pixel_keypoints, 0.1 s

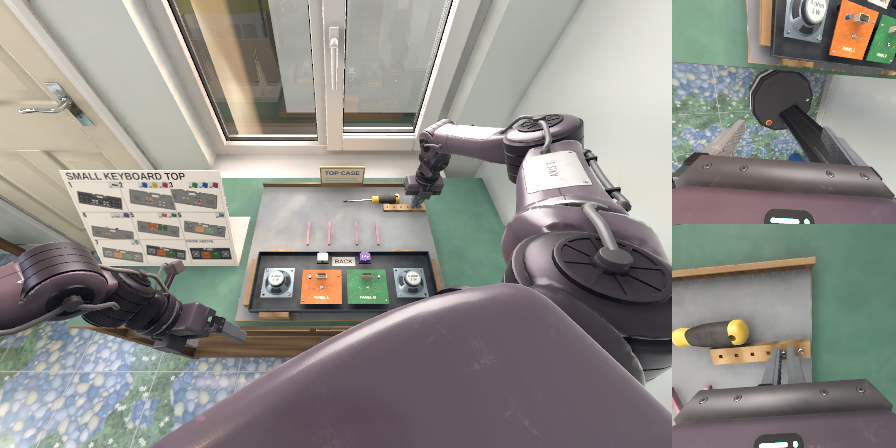R 278 -69 890, 0 57 82, 100 0 0, 8. L -245 233 517, 35 61 71, 94 -21 -28, 110. Base. Head -30 55. Camera 732, 0 -57 -82

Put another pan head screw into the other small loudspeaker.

R589429471576467474581467475 L332638499406665499355673500 B500500500
